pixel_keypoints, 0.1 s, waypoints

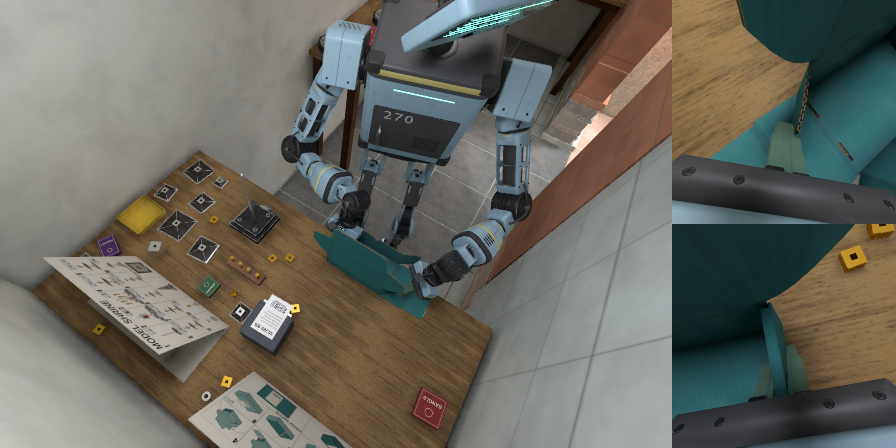R -3 91 1212, -33 78 54, -83 -51 23, 9. L 214 226 1138, -62 50 60, -16 -84 53, 0. Base. Camera 1116, 6 -50 -86

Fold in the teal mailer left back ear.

R510497500500539501496535499 L585575500556584509559597513 B500500500
